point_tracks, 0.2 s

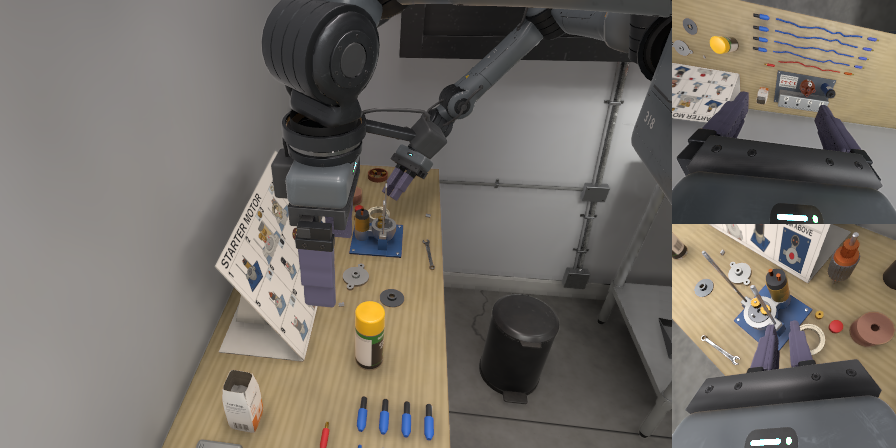R 147 -83 1256, -55 84 7, -62 -46 63, 19. L -6 34 484, 3 80 60, -17 60 -78, 94. Base. Camera 797, -3 -80 -60
0: (415.9, 153.1, 1.248)
1: (395.8, 194.7, 1.244)
2: (385.5, 188.5, 1.269)
10: (324.4, 151.5, 0.411)
11: (318.0, 296.5, 0.439)
12: (338.5, 222.7, 0.528)
base: (0.000, 0.000, 0.000)

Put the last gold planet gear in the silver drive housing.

0: (396.6, 153.2, 1.272)
1: (381.7, 196.0, 1.267)
2: (370.4, 190.6, 1.289)
10: (324.3, 150.8, 0.411)
11: (317.8, 296.0, 0.439)
12: (338.3, 222.2, 0.528)
